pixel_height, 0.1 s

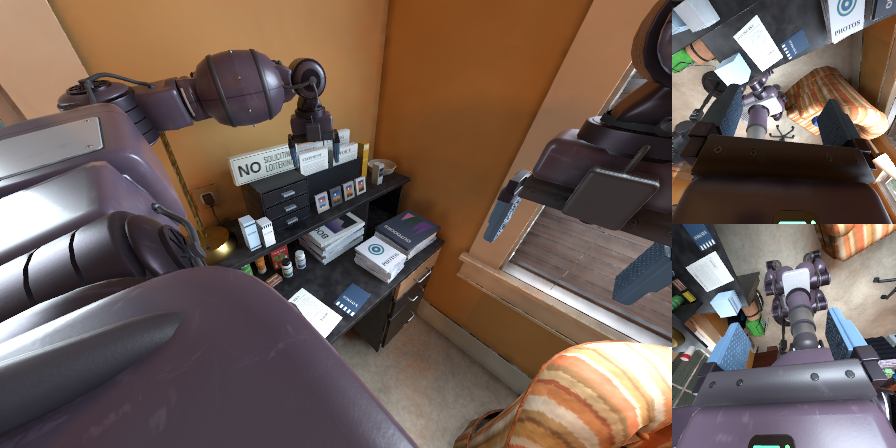R 218 155 162, 0 100 0, 66 0 -75, 94. L -52 213 565, 6 100 4, 99 -7 14, 94. Camera 771, 0 60 80, 100 0 0

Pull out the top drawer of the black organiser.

R557250617500500500500 L306167518498473502500
